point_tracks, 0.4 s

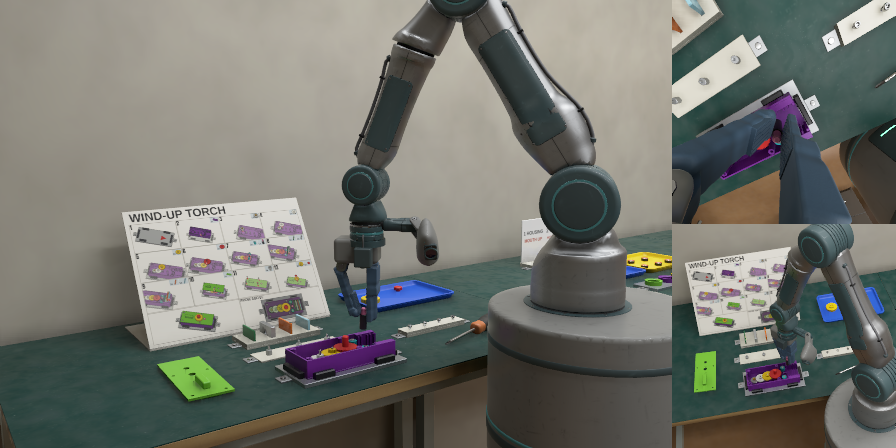R 60 171 1282, 2 99 16, 97 2 -24, 12. Base. Camera 1245, -2 -99 -15
0: (365.9, 251.0, 1.263)
1: (358.4, 312.5, 1.286)
2: (375.0, 313.4, 1.278)
base: (0.000, 0.000, 0.000)

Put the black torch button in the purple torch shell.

0: (362.0, 257.0, 1.244)
1: (355.0, 319.8, 1.263)
2: (370.7, 320.1, 1.259)
